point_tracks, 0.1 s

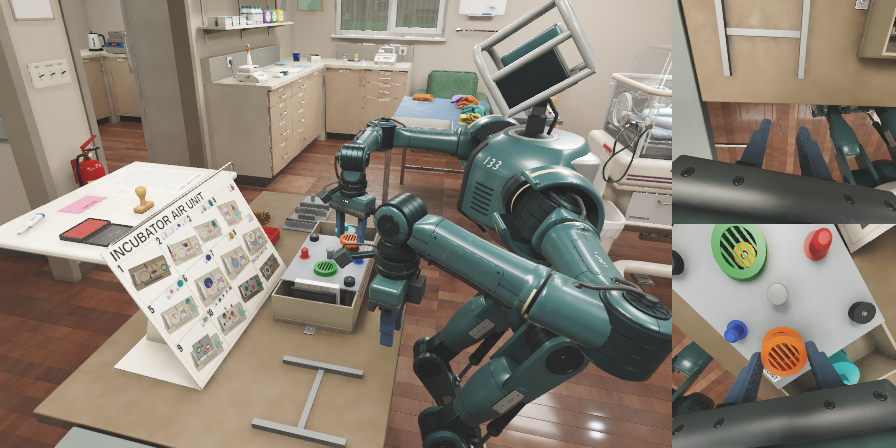R 37 32 1089, -2 89 45, -77 -30 56, 53. L 91 176 711, -1 89 46, 42 -41 81, 33. Base. Camera 630, 2 -89 -45
0: (351.3, 192.1, 1.035)
1: (361.0, 240.4, 1.069)
2: (338.4, 231.3, 1.109)
10: (395.2, 268.6, 0.656)
11: (394.9, 319.8, 0.732)
12: (384.7, 339.5, 0.689)
base: (0.000, 0.000, 0.000)

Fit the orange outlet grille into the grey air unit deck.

0: (352.1, 193.3, 1.035)
1: (360.3, 240.9, 1.072)
2: (340.7, 233.1, 1.107)
10: (395.2, 268.8, 0.656)
11: (394.9, 319.9, 0.732)
12: (384.7, 339.7, 0.689)
